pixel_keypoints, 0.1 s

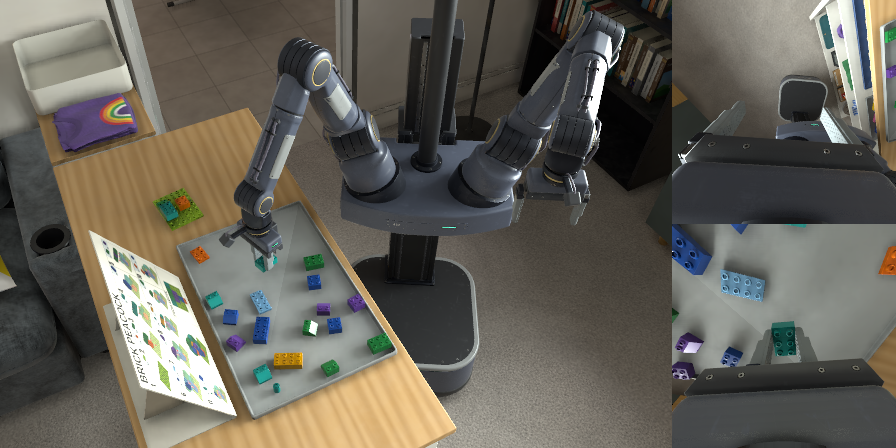R -180 91 1641, 1 67 74, -72 -51 47, 30. L 439 -15 1394, 1 66 75, -100 -5 6, 110. Base. Camera 1348, -1 -66 -75

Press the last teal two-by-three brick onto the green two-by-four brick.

R410489504419540508412535499 L720427500 B500500500
